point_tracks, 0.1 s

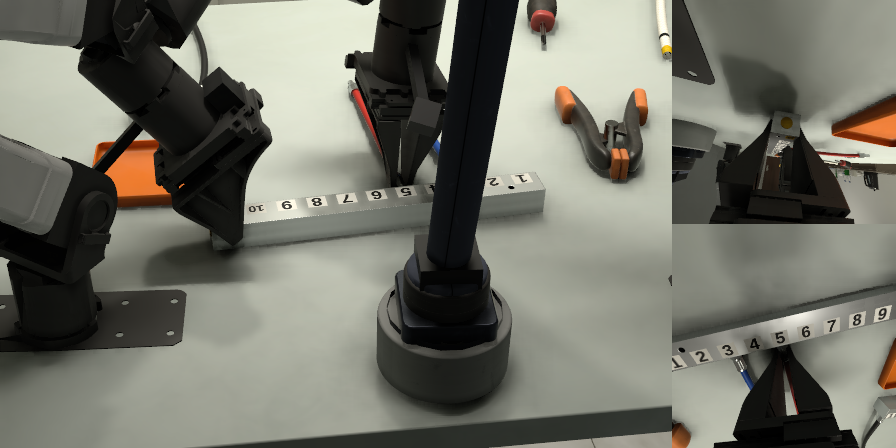R 58 -39 1025, -11 83 55, -98 2 -22, 10. L -95 -1 978, 61 57 55, -18 -57 80, 30. Camera 578, -1 -82 -58
0: (418.3, 61.6, 0.959)
1: (414.8, 180.4, 1.028)
2: (382.9, 180.8, 1.022)
10: (128.8, 137.1, 0.912)
11: (223.8, 205.8, 0.997)
12: (229.5, 238.5, 0.958)

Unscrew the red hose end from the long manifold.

0: (461.4, 69.2, 0.971)
1: (412.8, 184.5, 1.030)
2: (387.8, 177.0, 1.020)
10: (128.9, 137.1, 0.912)
11: (224.4, 209.1, 0.993)
12: (228.8, 235.2, 0.961)
